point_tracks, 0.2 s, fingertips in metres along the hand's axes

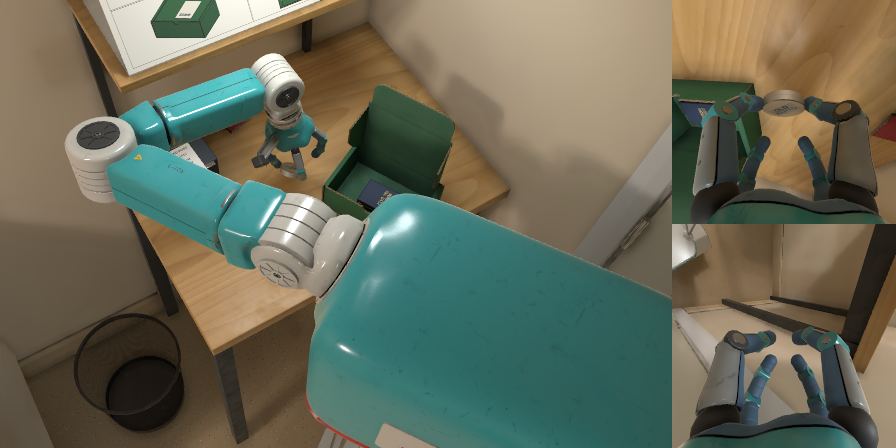R 349 163 1374, -49 -19 85, 31 -95 -3, 28, tips 0 -21 123, 21 0 123, 0 21 123, -21 0 123. L -71 -122 1312, 10 47 88, -96 27 -3, 56, tips 0 37 123, 37 0 124, 0 -32 123, -33 0 123. Base. Camera 2031, 6 -50 -87
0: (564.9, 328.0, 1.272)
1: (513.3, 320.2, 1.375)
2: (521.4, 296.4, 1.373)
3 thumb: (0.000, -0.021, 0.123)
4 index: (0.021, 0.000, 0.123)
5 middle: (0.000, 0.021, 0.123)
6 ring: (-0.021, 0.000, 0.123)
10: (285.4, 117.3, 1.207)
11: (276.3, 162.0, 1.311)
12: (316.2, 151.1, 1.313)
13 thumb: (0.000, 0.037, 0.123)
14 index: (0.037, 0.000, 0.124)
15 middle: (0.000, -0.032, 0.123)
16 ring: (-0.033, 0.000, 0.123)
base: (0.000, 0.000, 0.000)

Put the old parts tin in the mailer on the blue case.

10: (298.8, 127.2, 1.189)
11: (287.1, 177.2, 1.285)
12: (325.1, 168.0, 1.291)
13 thumb: (0.000, 0.032, 0.123)
14 index: (0.032, 0.001, 0.123)
15 middle: (0.000, -0.031, 0.123)
16 ring: (-0.032, 0.000, 0.123)
